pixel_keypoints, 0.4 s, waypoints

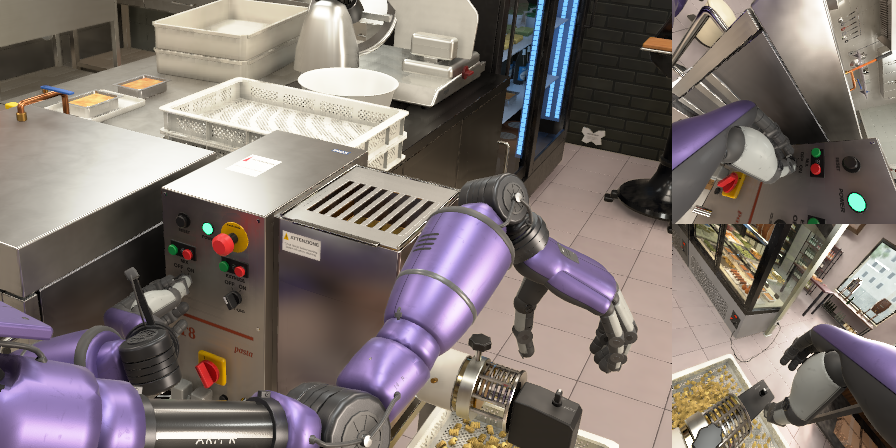R 404 216 1460, 1 88 47, 100 1 -4, 100, tips 26 19 218, 37 144 220, 7 145 219, -22 146 213, -48 149 191. L -318 123 1619, 37 -39 84, 83 -28 -49, 8, tips 27 -64 218, 37 -98 220, 7 -98 220, -22 -94 213, -48 -97 191. Camera 1763, 4 -90 -43

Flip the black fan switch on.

R732593500690678500758679500t500500500i500500500m500500500r500500500l500499500 L304635500343590501336593499t502475491i499518494m500510496r500504500l501504500
